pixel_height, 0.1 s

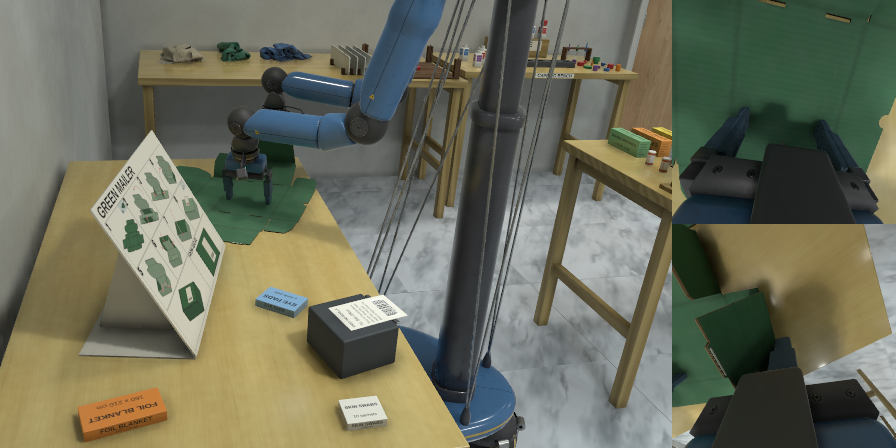R -147 619 1818, -2 100 1, 16 0 99, 0. L -186 654 1599, 4 96 27, 99 0 -16, 94. Base. Camera 671, 3 41 91, 100 -6 0

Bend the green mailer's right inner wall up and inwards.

R268155065499500503501 L248200005501500500501 B500500500
